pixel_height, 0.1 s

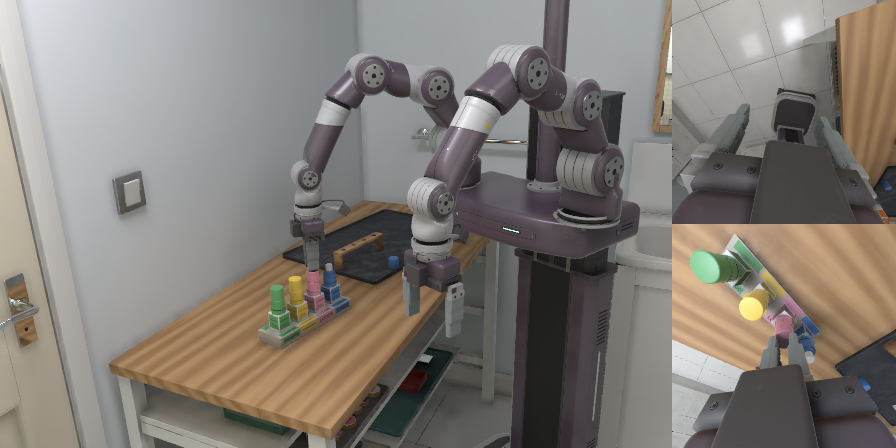R -89 588 1431, 0 100 0, -29 0 96, 15. L 146 530 1006, 0 100 0, -58 0 82, 94. Base. Camera 742, -2 32 95, 100 5 0

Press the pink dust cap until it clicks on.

R311262154500500500499 L431317212
